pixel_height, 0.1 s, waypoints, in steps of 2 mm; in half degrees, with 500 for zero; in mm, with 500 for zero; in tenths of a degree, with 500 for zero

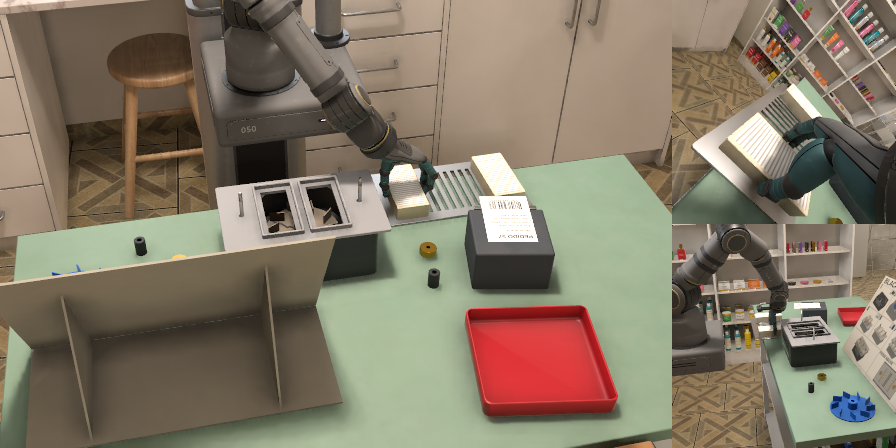R 115 942 1236, 0 100 0, 98 0 21, 51, tips 13 8 105, 20 71 105, 6 72 105. Base. Camera 1748, 0 64 77, 100 0 0

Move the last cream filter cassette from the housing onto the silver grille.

R404186406500501500498t500499500i500501500m500501500 B501500500
